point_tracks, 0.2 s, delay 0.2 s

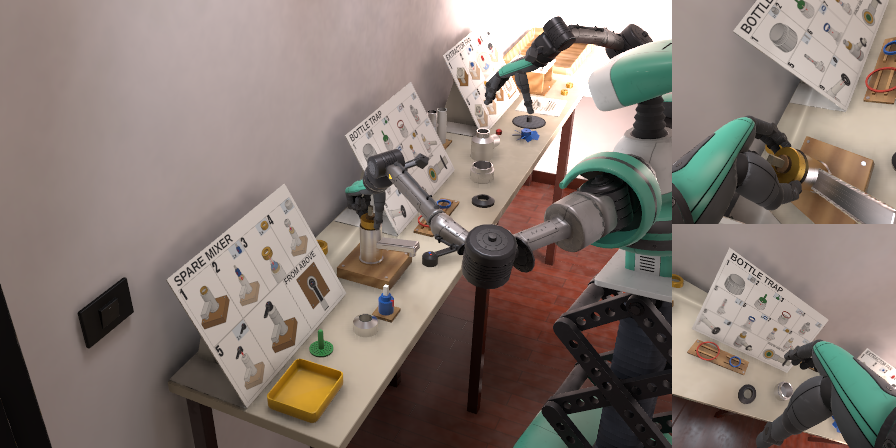R 438 -302 1940, 3 86 51, -78 -29 55, 96, tips 15 -12 123, 21 106 124, 4 106 125, -13 107 122, -28 104 102. L 83 -12 1829, 4 86 51, 43 44 -79, 42, tips 16 -19 124, 24 -76 126, 6 -75 125, -10 -41 57, -21 -40 52. Camera 1071, -3 -86 -51
0: (512.0, 57.6, 1.878)
1: (529.1, 108.5, 1.908)
2: (487.5, 98.9, 1.972)
3: (0.015, -0.012, 0.123)
4: (0.021, 0.106, 0.124)
5: (0.004, 0.106, 0.125)
6: (-0.013, 0.107, 0.122)
7: (-0.028, 0.104, 0.102)
10: (369.0, 173.1, 1.768)
11: (376.0, 223.8, 1.804)
12: (363.8, 212.5, 1.853)
13: (0.016, -0.019, 0.124)
14: (0.024, -0.076, 0.126)
15: (0.006, -0.075, 0.125)
16: (-0.010, -0.041, 0.057)
17: (-0.021, -0.040, 0.052)

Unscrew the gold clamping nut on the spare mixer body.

0: (511.6, 57.8, 1.878)
1: (528.7, 108.6, 1.908)
2: (487.2, 99.0, 1.971)
10: (368.4, 174.1, 1.767)
11: (379.1, 219.7, 1.823)
12: (359.8, 218.2, 1.833)
13: (0.016, -0.033, 0.122)
14: (0.023, -0.067, 0.124)
15: (0.006, -0.068, 0.124)
16: (-0.011, -0.043, 0.056)
